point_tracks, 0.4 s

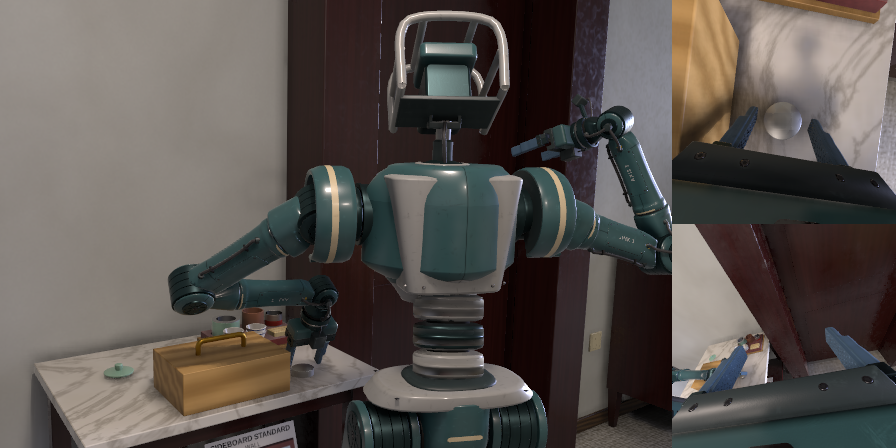R 464 -167 1524, -61 23 76, 78 2 63, 110. L -78 327 1543, -23 84 49, 87 -6 50, 71. Base. Camera 582, 2 -99 -14
0: (576.6, 135.4, 1.433)
1: (514.5, 149.7, 1.483)
2: (546.9, 154.7, 1.564)
10: (312.7, 321.1, 1.484)
11: (318.9, 356.5, 1.566)
12: (285.2, 362.6, 1.521)
base: (0.000, 0.000, 0.000)

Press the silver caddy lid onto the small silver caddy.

0: (576.6, 135.5, 1.433)
1: (514.6, 149.8, 1.483)
2: (547.0, 154.7, 1.564)
10: (312.9, 326.0, 1.485)
11: (319.1, 361.1, 1.566)
12: (285.3, 367.4, 1.521)
